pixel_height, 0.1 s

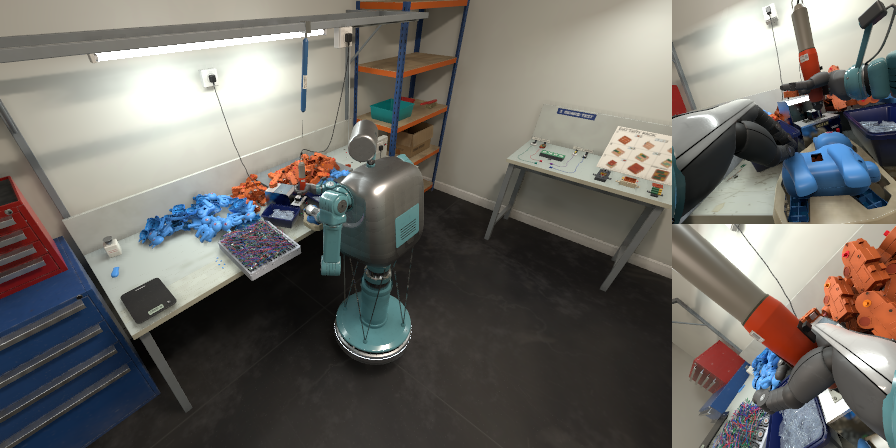R -251 941 1617, -69 0 -72, -72 0 69, 14, tips 26 4 123, 19 35 106, 6 31 74. L -150 1024 1515, -20 70 68, 81 51 -28, 0, tips 14 -44 123, 22 -50 126, 4 -49 125. Base. Camera 1110, 0 59 81, 100 1 0

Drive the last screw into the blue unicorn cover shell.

R293191167499500500501t500500500i500500500m500503491 L310213082499500499500t502497499i499506497m500503499 B500500500
